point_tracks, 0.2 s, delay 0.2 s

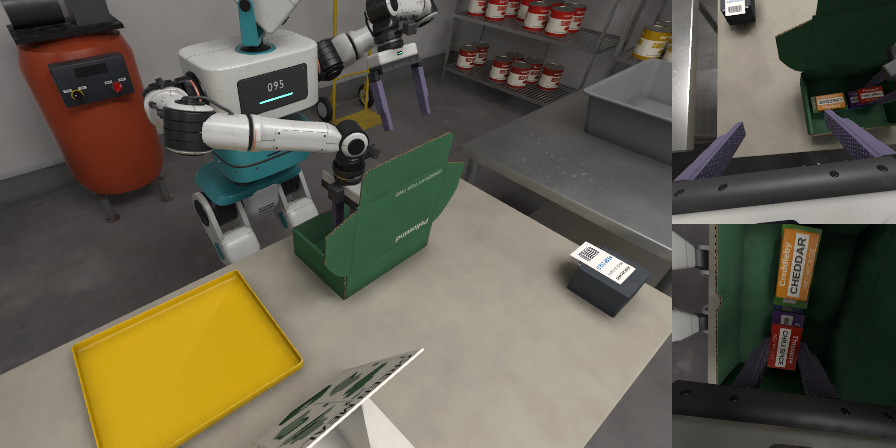R 23 27 969, -2 76 65, 64 51 -58, 44. L 180 -269 1015, 29 90 32, -76 41 -49, 128. Base. Camera 734, 1 -76 -65
0: (346.5, 193.9, 0.891)
1: (336.1, 227.3, 0.988)
2: (353.3, 241.2, 0.951)
10: (394.7, 68.0, 0.978)
11: (385.6, 125.3, 0.979)
12: (425.2, 108.7, 1.052)
base: (0.000, 0.000, 0.000)

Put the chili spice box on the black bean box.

0: (345.8, 204.6, 0.909)
1: (337.1, 237.5, 1.003)
2: (351.5, 249.2, 0.971)
10: (394.6, 68.0, 0.978)
11: (385.5, 125.3, 0.979)
12: (425.1, 108.7, 1.052)
